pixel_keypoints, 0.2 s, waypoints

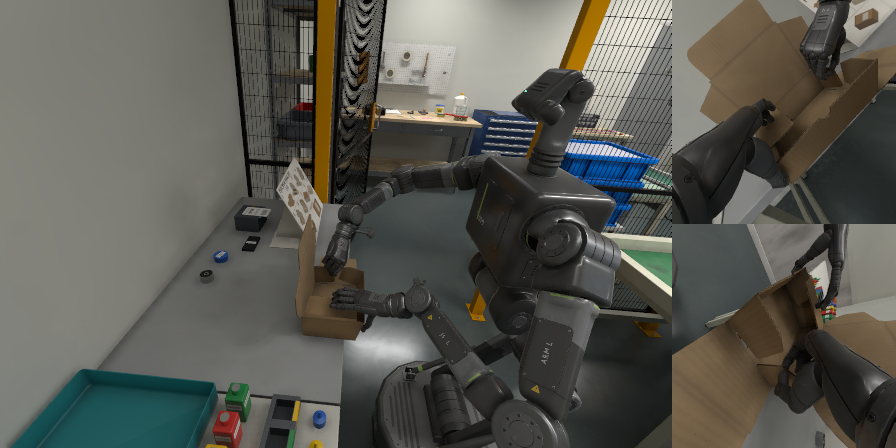R -26 173 1056, -51 77 39, 9 50 -86, 0, tips 18 36 106, 19 50 108, 7 45 63, -10 43 56, -22 42 51. L 56 266 877, -40 70 59, 81 57 -13, 96, tips -6 -7 123, 22 -130 107, 4 -118 118, -12 -118 115, -28 -115 95. Base. Camera 1523, 5 -87 -49

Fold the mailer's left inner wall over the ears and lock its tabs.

R509535501491569505492577497t500513494i504485487m500499501r500500500l501499501 L536600501534653501502617502t499499500i500500500m501502501l500500500 B500500500
